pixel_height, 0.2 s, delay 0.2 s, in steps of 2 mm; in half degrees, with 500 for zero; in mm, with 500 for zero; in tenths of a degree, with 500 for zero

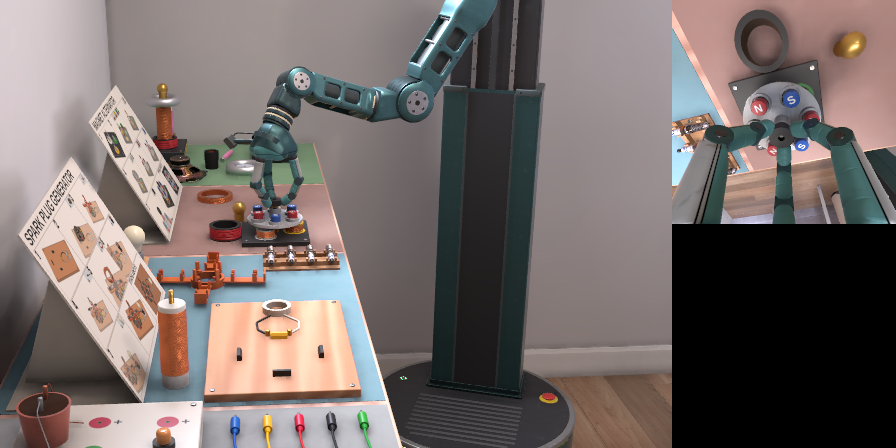R -124 588 1938, 1 100 0, 63 -1 78, 22, tips 0 -21 151, 14 8 151, -17 10 151. Base. Camera 1470, 0 31 95, 100 -1 0

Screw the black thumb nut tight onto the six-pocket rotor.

R272197442500531502485t500529483i468481473m535480473 B500500500
